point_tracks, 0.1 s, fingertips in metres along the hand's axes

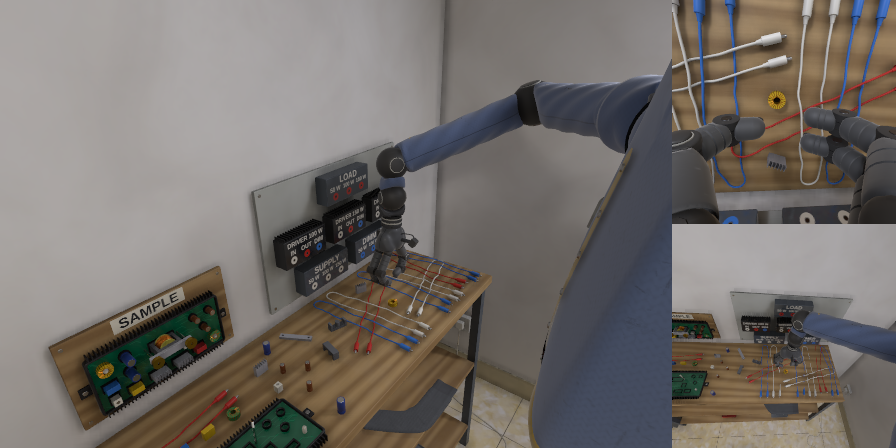R 166 170 1221, 2 94 35, -68 27 -68, 38, tips 0 -31 159, 15 29 160, -15 29 160. Base. Camera 750, -6 -91 -40
0: (390.1, 242.5, 1.179)
1: (394.6, 275.2, 1.240)
2: (383.6, 282.1, 1.201)
3 thumb: (0.000, -0.031, 0.159)
4 index: (0.015, 0.029, 0.160)
5 middle: (-0.015, 0.029, 0.160)
base: (0.000, 0.000, 0.000)

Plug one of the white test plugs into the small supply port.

0: (388.8, 242.5, 1.180)
1: (393.8, 274.3, 1.245)
2: (383.0, 281.8, 1.205)
3 thumb: (0.000, -0.031, 0.158)
